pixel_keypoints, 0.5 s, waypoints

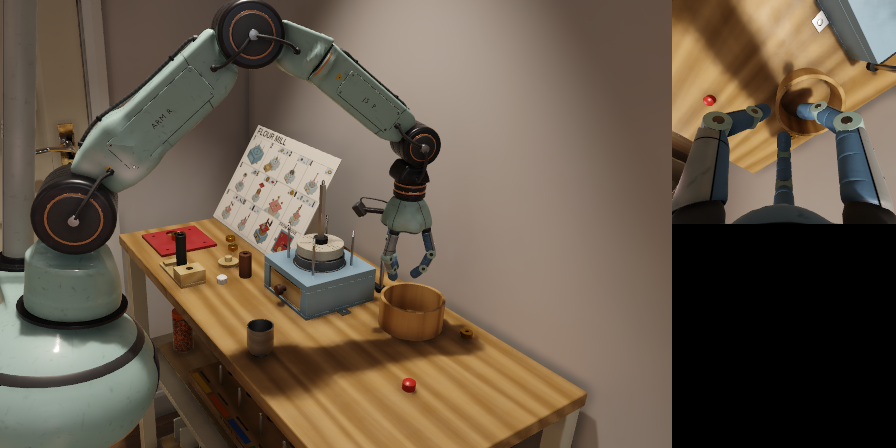R 126 88 1164, -6 93 36, 62 -25 74, 36, tips 0 -26 147, 22 13 146, -23 13 146. Base. Camera 641, 5 -93 -36

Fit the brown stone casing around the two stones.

R566544527552635525568617527t500500500i501500500m499500500 B500500500
